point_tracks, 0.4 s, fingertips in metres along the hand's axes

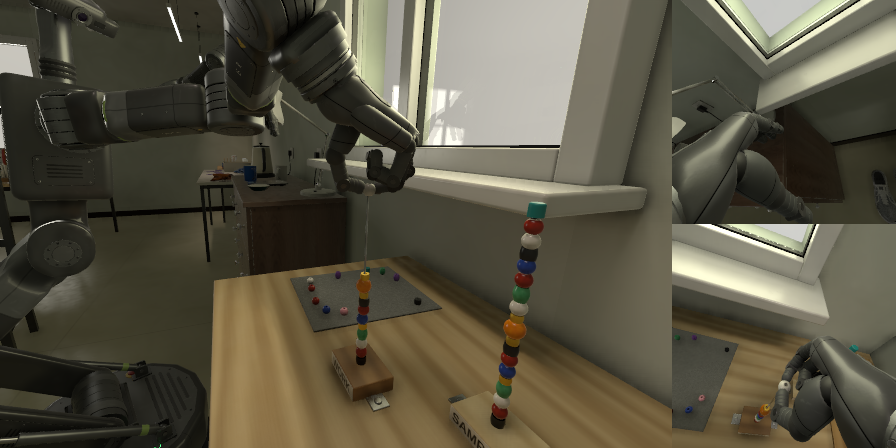R 41 -34 366, -5 85 53, 99 -1 11, 3, tips 17 33 107, 18 58 108, 6 43 66, -10 41 60, -21 40 54. L -247 -301 977, -2 97 25, -74 15 -65, 96, tips 15 12 123, 21 -106 124, 4 -106 125, -13 -107 122, -28 -104 102. Camera 315, 2 -97 -25
0: (381.4, 89.2, 0.303)
1: (359.6, 195.5, 0.365)
2: (377.7, 195.4, 0.368)
3 thumb: (0.017, 0.033, 0.107)
4 index: (0.018, 0.058, 0.108)
5 middle: (0.006, 0.043, 0.066)
6 ring: (-0.010, 0.041, 0.060)
7 little: (-0.021, 0.040, 0.054)
10: (257.6, 91.0, 0.947)
11: (242.5, 129.8, 0.939)
12: (274.8, 131.5, 1.014)
13 thumb: (0.015, 0.012, 0.123)
14 index: (0.021, -0.106, 0.124)
15 middle: (0.004, -0.106, 0.125)
16 ring: (-0.013, -0.107, 0.122)
17 little: (-0.028, -0.104, 0.102)

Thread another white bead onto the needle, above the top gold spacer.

0: (379.2, 111.3, 0.307)
1: (359.1, 212.1, 0.371)
2: (374.9, 211.9, 0.373)
3 thumb: (0.018, 0.035, 0.105)
4 index: (0.019, 0.054, 0.107)
5 middle: (0.006, 0.043, 0.067)
10: (257.5, 91.0, 0.947)
11: (242.4, 129.8, 0.939)
12: (274.7, 131.5, 1.015)
